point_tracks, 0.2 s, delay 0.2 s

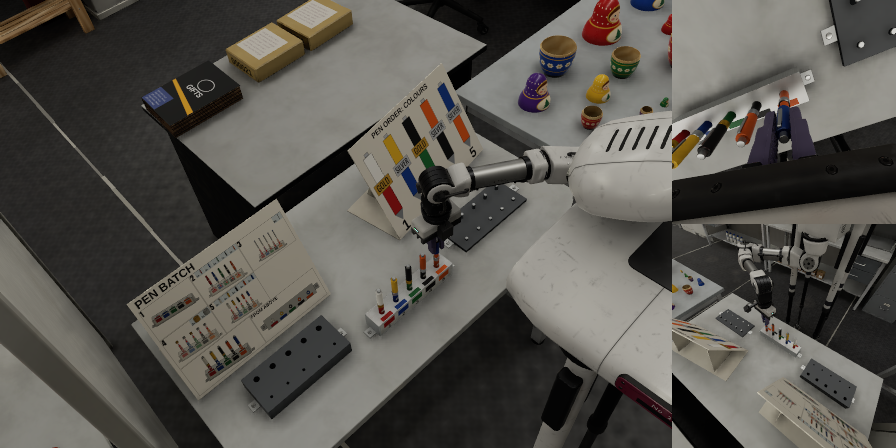R 245 54 1520, 12 62 77, 84 -48 25, 14. Base. Camera 1362, -13 -63 -77
0: (435.2, 213.9, 1.427)
1: (429.5, 248.3, 1.516)
2: (440.8, 241.5, 1.524)
base: (0.000, 0.000, 0.000)

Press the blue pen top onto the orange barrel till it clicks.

0: (435.3, 218.8, 1.441)
1: (431.9, 251.2, 1.532)
2: (438.5, 247.2, 1.537)
